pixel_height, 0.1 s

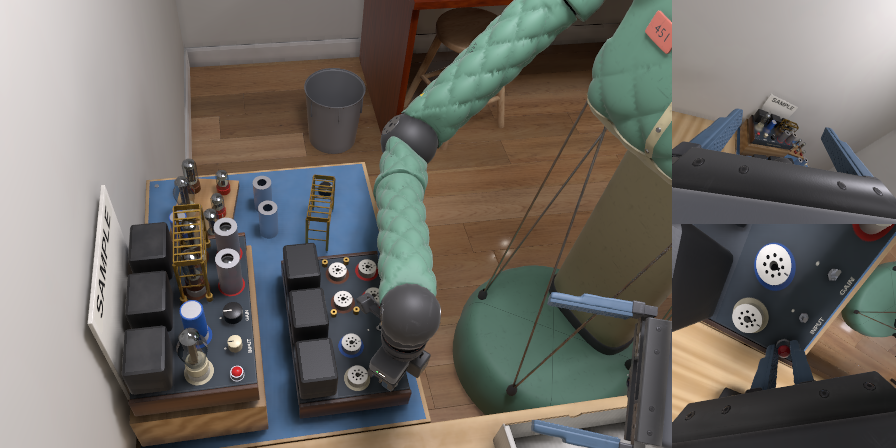R 140 989 462, 0 100 0, 59 0 80, 19. L 232 543 271, -96 12 26, 20 -41 89, 110. Base. Camera 1061, 3 78 62, 100 -4 0

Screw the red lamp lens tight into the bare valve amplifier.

R393376071499562499494 L553362518500500500500 B500500500
